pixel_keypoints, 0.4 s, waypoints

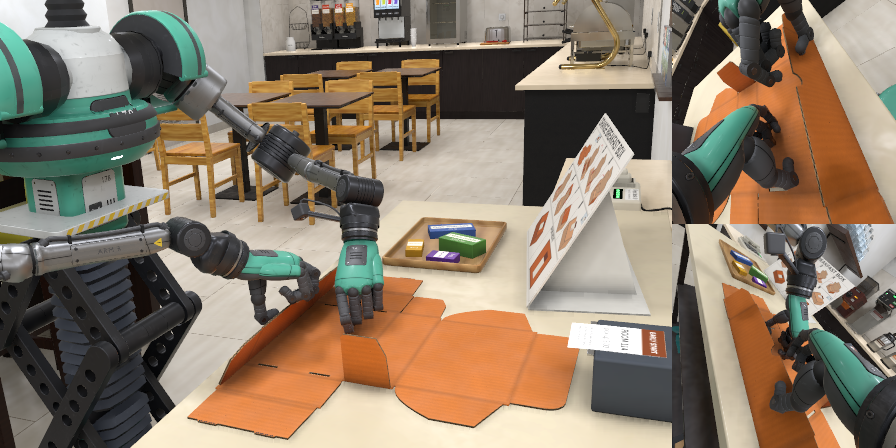R -66 135 1113, 31 86 40, 84 -44 31, 26, tips 16 18 106, 16 76 108, 6 44 75, -10 41 66, -21 39 60. L 28 166 1183, 9 92 37, 13 -38 92, 27, tips 16 -18 106, 16 -76 106, 6 -44 75, -10 -40 66, -22 -39 60. Base. Camera 495, -5 -96 -28

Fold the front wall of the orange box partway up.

R405527523417635520441618519t498501499i500500500m500500500r500500500l500500500 L509564503516647508513673505t500500500i498489506m500500500r500500500l500500500 B500500500
